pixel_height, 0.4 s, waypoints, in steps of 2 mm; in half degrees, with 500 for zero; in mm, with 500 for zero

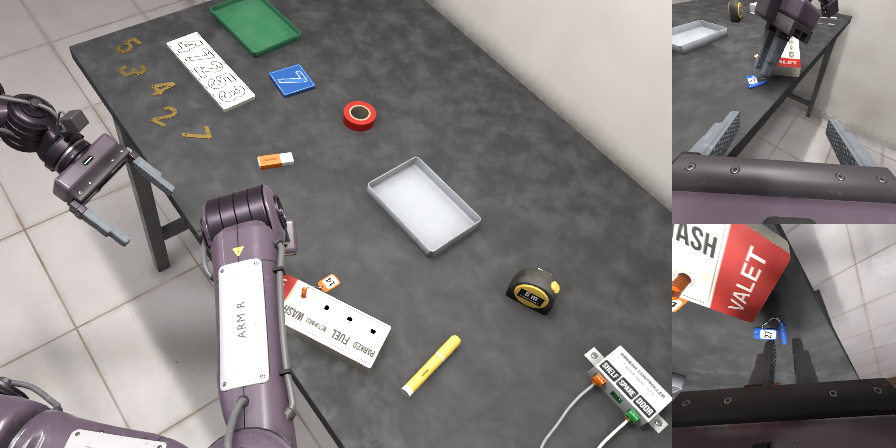R -46 811 510, -6 90 43, -99 0 -15, 18. L -214 784 547, 81 41 -42, -46 0 -89, 99. Camera 1705, 8 82 57, 100 -10 0

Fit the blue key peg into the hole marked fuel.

R253256432500500500500 L144211461
